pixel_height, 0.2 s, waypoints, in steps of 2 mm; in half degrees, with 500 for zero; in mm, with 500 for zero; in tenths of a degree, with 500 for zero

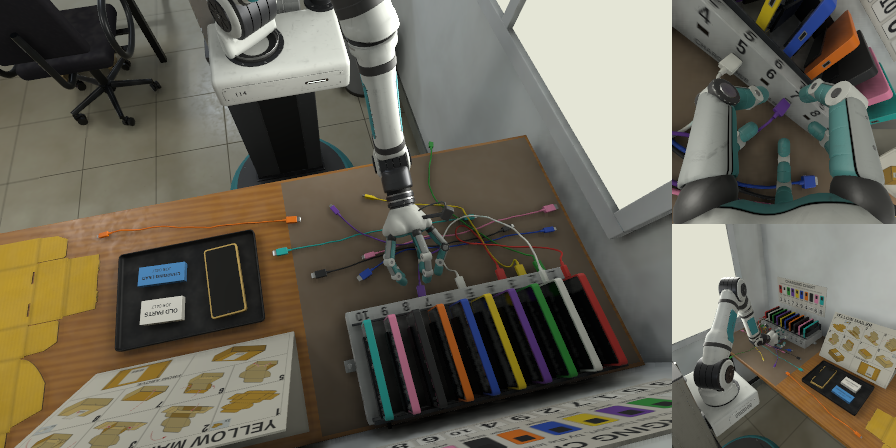R 163 729 190, 22 41 -89, -97 20 -15, 67, tips 0 -42 146, 39 -13 147, 24 33 147, -25 34 146, -40 -15 143. Base. Camera 1599, -2 92 39, 100 2 0

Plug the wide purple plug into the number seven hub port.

R416264441501500501500t500500500i500500500m500500500r500500500l482498501 B500500500
